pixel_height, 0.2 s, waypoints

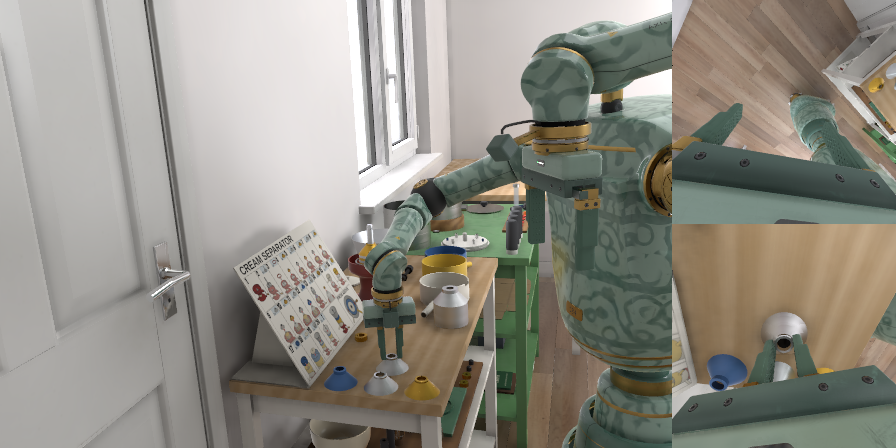R 75 625 1306, 0 100 0, 100 0 5, 25. L 259 238 764, 0 100 0, -16 0 99, 110. Base. Camera 662, -2 24 97, 100 8 0

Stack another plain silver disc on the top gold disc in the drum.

R390351038500500500475 L558245424 B500500500
